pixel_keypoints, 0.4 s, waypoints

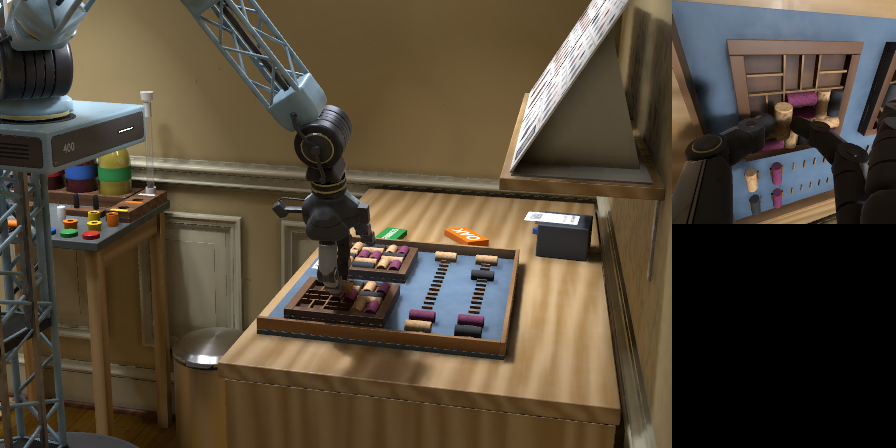R 5 94 1623, 9 85 52, 26 -53 81, 15, tips 0 -22 176, 30 113 167, 0 17 178, -30 116 164. Camera 616, 1 -96 -27

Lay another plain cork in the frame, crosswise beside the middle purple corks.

R495497500499587504502577497t500502499i500504497m500496499r500500500
